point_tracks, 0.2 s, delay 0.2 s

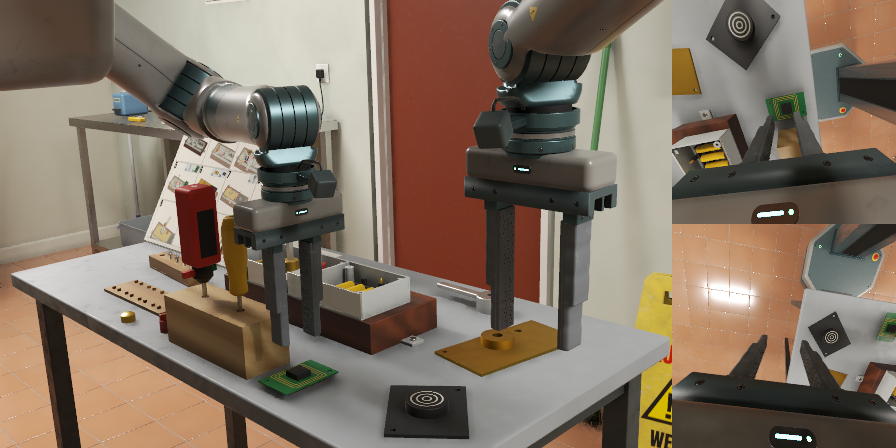R 186 94 727, 5 97 25, -67 -15 72, 62. L -49 129 950, 4 97 24, -78 18 -60, 36. Base. Camera 417, -5 -97 -24
0: (536.0, 198.7, 0.697)
1: (572.6, 334.9, 0.697)
2: (497.7, 313.4, 0.756)
10: (289.9, 233.8, 0.920)
11: (276.6, 334.6, 0.933)
12: (313.4, 322.5, 0.966)
base: (0.000, 0.000, 0.000)

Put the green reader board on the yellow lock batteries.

0: (535.7, 198.6, 0.698)
1: (572.4, 334.6, 0.698)
2: (497.6, 313.3, 0.757)
10: (289.6, 252.1, 0.916)
11: (277.7, 353.5, 0.927)
12: (313.5, 339.8, 0.963)
